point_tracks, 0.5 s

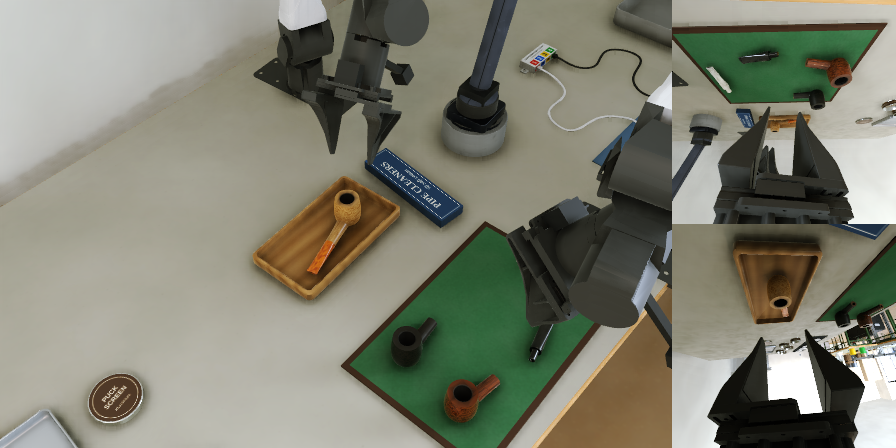R 22 -98 954, -23 95 21, 91 29 -30, 52. L 228 94 765, -35 32 88, -79 39 -46, 35. Camera 772, -4 -66 -75
0: (373.0, 60.9, 0.929)
1: (327.3, 143.3, 0.965)
2: (376.6, 157.0, 0.943)
10: (625.5, 282.7, 0.659)
11: (529.1, 322.2, 0.752)
12: (562.8, 299.1, 0.778)

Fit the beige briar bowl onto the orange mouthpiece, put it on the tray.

0: (373.1, 58.5, 0.927)
1: (327.4, 141.0, 0.964)
2: (376.5, 154.7, 0.942)
10: (625.4, 282.8, 0.660)
11: (529.1, 322.2, 0.752)
12: (562.7, 299.1, 0.778)
